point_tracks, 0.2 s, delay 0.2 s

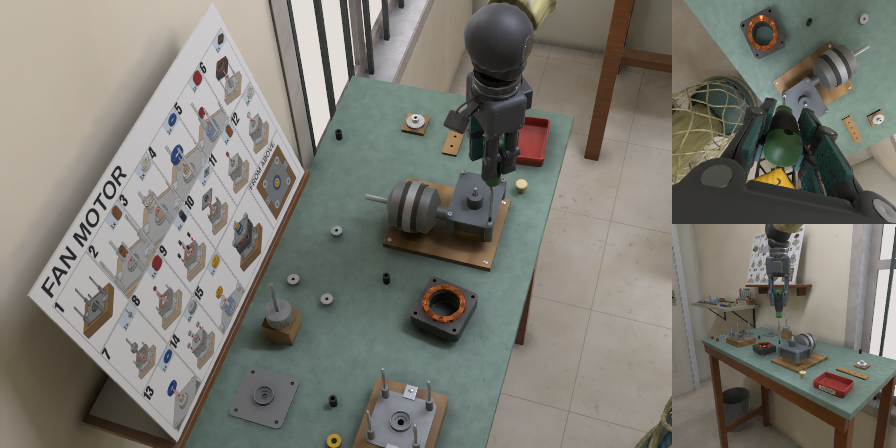R 231 -100 1325, 10 59 80, -34 -74 59, 31. Camera 1278, -9 -59 -80
0: (494.5, 97.9, 1.230)
1: (498.8, 167.1, 1.310)
2: (483.9, 143.4, 1.340)

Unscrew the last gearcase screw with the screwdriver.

0: (494.6, 96.5, 1.230)
1: (485.8, 163.3, 1.316)
2: (495.9, 144.4, 1.336)
